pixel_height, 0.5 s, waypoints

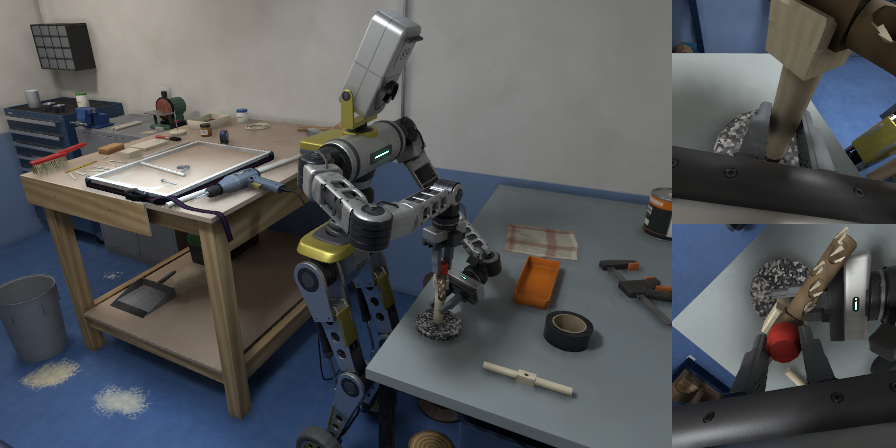R 259 652 1126, 0 100 -1, 81 1 58, 31. L 257 775 1125, -78 33 -53, -56 0 83, 26. Base. Camera 845, -1 42 91, 100 3 0

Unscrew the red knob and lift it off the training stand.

R441265194500375500469 L438305069500500500475 B500500500
